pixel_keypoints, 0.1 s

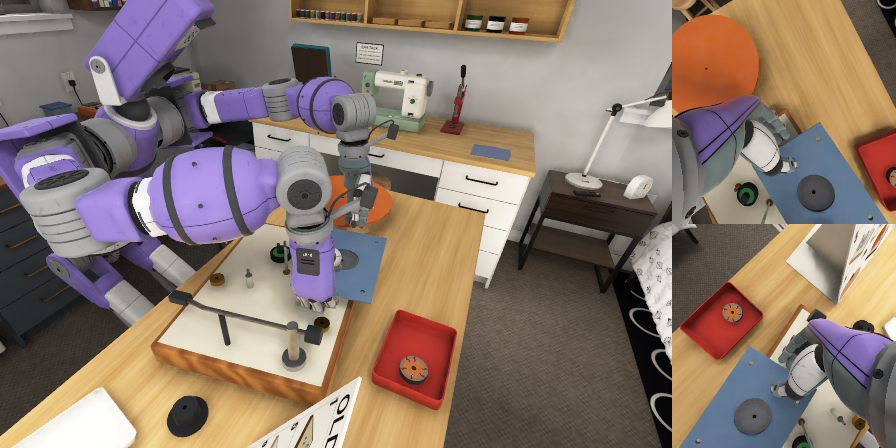R -3 97 590, 21 27 94, -16 96 -23, 32, tips 15 23 124, 21 70 126, 4 70 126, -12 71 122. L 47 -9 749, -13 98 -14, -22 -16 -96, 31, tips 15 -24 124, 21 -70 125, 4 -70 125, -12 -71 122. Base. Camera 1423, 3 -83 -56

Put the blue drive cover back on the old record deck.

R478572503499562504495611502t500500500i500500500m500500500r500501500 L527416502518491498522498506t500500500i500500500m500500500r500500500 B500500500
